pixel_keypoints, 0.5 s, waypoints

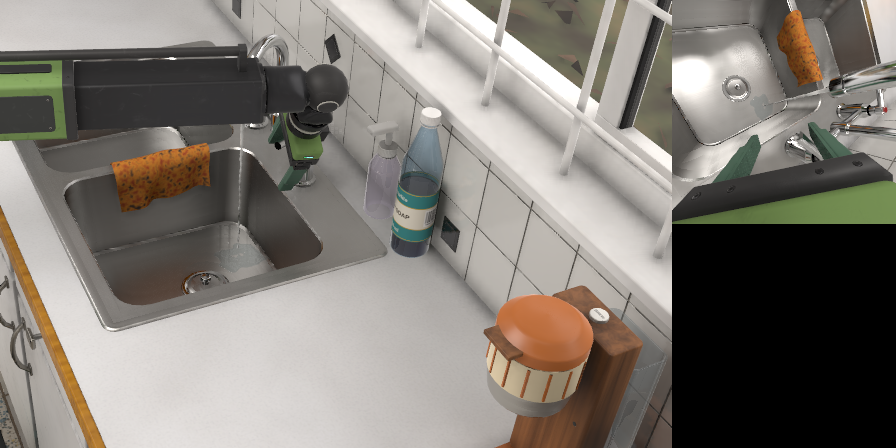R -96 -110 1791, -31 39 87, -21 -92 34, 81. Camera 1283, 9 -79 -61

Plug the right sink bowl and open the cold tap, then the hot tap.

R448367488438451491425377489
